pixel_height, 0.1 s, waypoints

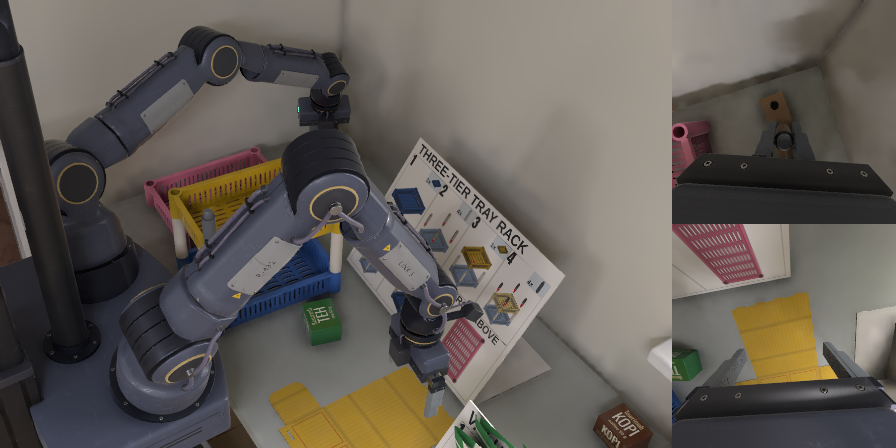R 170 1131 880, 0 100 0, 42 0 -91, 110. L 9 1165 1607, -6 94 33, 98 0 17, 22. Base. Camera 1238, 3 67 75, 100 -4 0

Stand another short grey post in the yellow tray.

R412381107 L316125104500501500478 B501500500
